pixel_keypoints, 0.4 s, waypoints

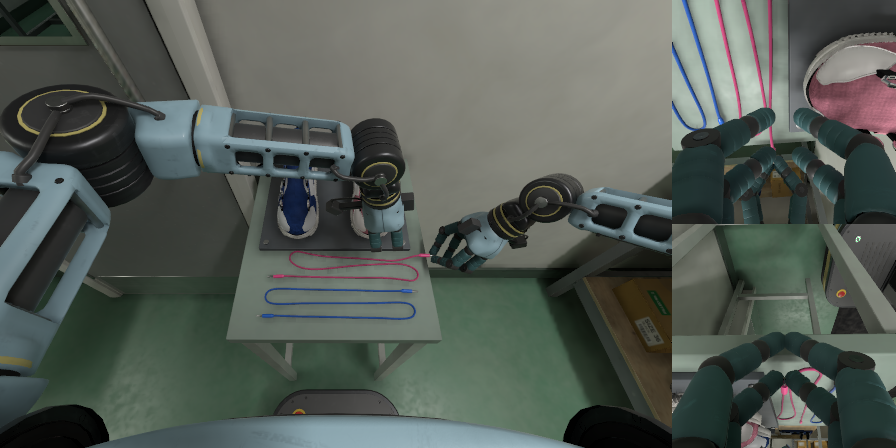R 222 67 589, -45 49 75, -2 83 -55, 0, tips 19 -6 131, 19 7 131, -19 8 131, -19 -8 131. L 98 21 547, 22 49 84, 4 -87 50, 13, tips 19 15 131, 19 -15 131, -19 -14 131, -19 15 131. Base. Head 0 55. Camera 1370, 0 -56 -83

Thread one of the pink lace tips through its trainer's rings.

R643467428585498438586511441t500502499i500496498m500495498r500505498 L495431470530473452529493460t500500500i500500500m500500500r500500500 B500500500
